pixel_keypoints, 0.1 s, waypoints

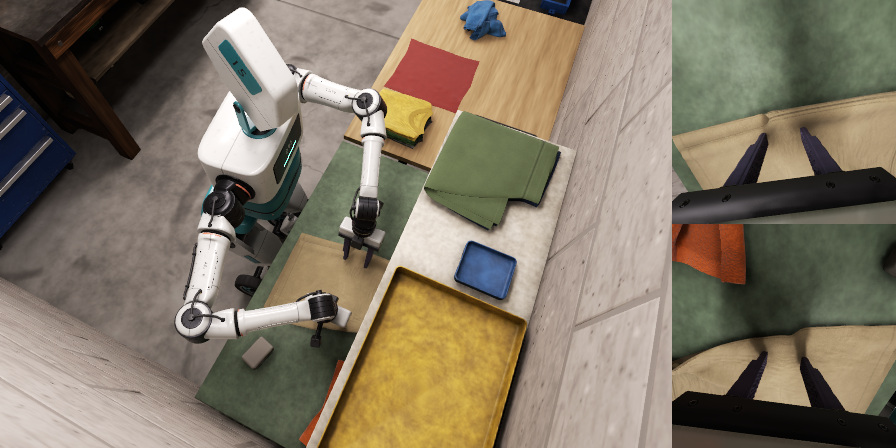R -13 272 1282, 8 26 96, -91 -37 18, 60. L 66 114 1357, -7 60 80, 91 36 -19, 60. Base. Camera 1298, -1 -44 -90

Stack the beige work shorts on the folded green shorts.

R491628501507639501483624501 L524519500531558500508544500
